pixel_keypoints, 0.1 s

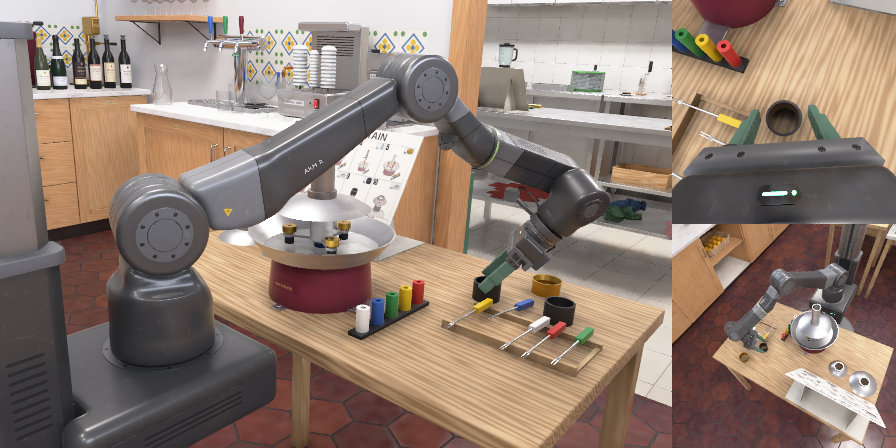R 290 103 1146, -63 67 40, 31 -26 92, 69. Base. Camera 1219, 3 -96 -29

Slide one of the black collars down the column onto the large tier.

R697520501648594501652570501 B500500500
